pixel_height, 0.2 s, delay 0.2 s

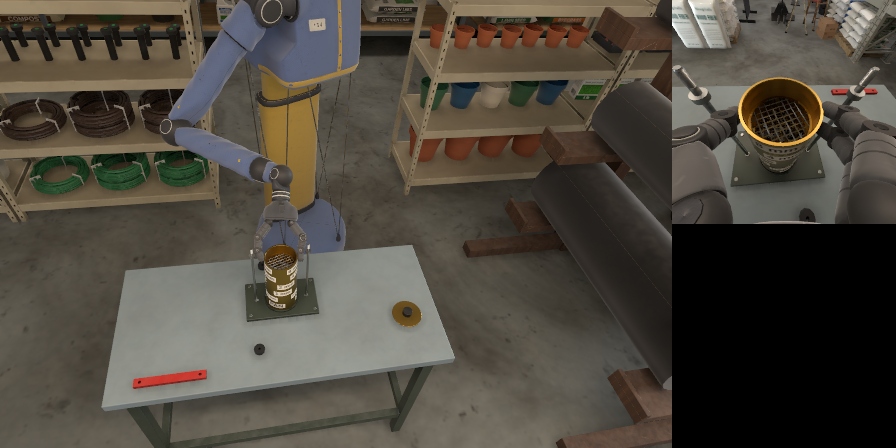R -97 1113 894, 4 54 -84, -100 -1 -6, 98, tips 0 -65 177, 15 57 178, -15 55 178. Base. Camera 1345, 5 73 68, 100 -8 0

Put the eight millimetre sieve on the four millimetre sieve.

R279249235500500500514t500493500i500509500m500511500 B500500500
